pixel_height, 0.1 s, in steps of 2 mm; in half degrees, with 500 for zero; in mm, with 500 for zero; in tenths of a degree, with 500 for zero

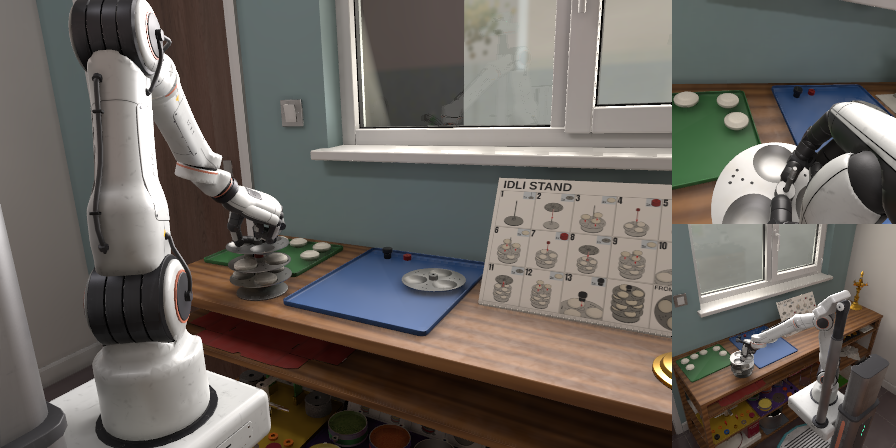R -219 367 1240, -14 92 36, 93 0 37, 5, tips 25 47 154, 25 84 156, 9 64 89, -14 61 79, -31 59 72. Base. Camera 1312, -1 25 97, 100 6 0

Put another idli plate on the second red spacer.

R257246469500500500495t502513494i502487493m500500501r500500500l501500500
